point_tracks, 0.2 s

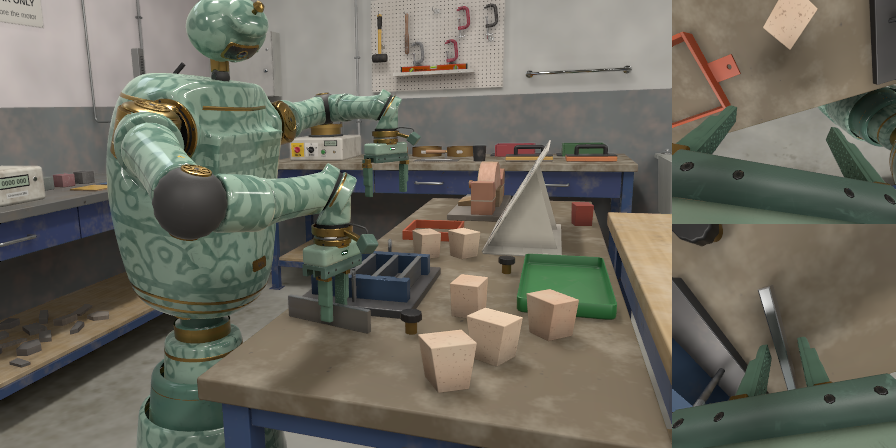R -3 150 1004, 2 98 20, -57 17 -81, 34. L 131 -89 1505, 3 98 19, -78 14 -60, 110. Base. Camera 368, -3 -98 -19
0: (331.6, 242.1, 0.980)
1: (341.9, 305.2, 1.025)
2: (324.2, 314.4, 0.982)
10: (384.8, 142.2, 1.483)
11: (366.7, 191.5, 1.466)
12: (403.4, 186.2, 1.544)
base: (0.000, 0.000, 0.000)

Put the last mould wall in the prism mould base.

0: (331.8, 242.4, 0.980)
1: (337.4, 308.0, 1.014)
2: (329.5, 312.1, 0.994)
10: (384.8, 142.2, 1.483)
11: (366.7, 191.5, 1.466)
12: (403.4, 186.3, 1.544)
